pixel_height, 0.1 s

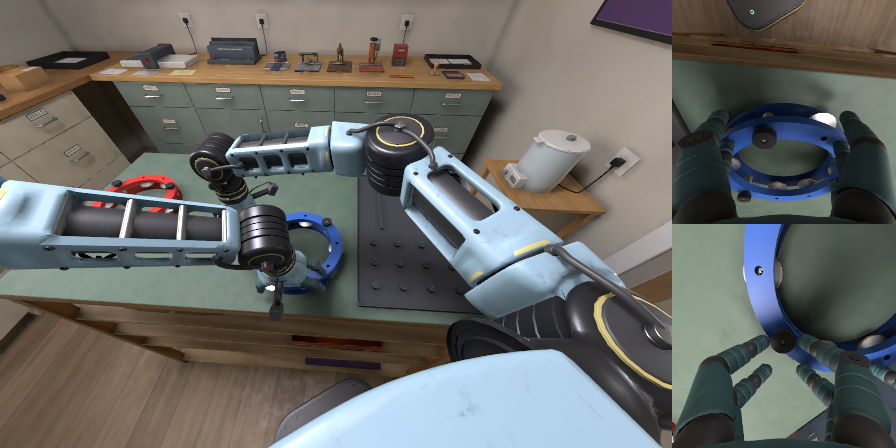R -208 443 347, 0 100 0, 57 0 -82, 28, tips 18 -22 131, 19 22 131, -19 22 131, -19 -22 131. L -96 451 228, 0 98 22, -100 0 -1, 112, tips 19 66 131, 19 -66 131, -19 -66 131, -19 66 131. Base. Head -26 49. Camera 499, 0 76 66, 100 0 0

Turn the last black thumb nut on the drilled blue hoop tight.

R255236055500420500500t500500500i500500500m500500500r500500500 L291281038498500500500m500519505r500480505
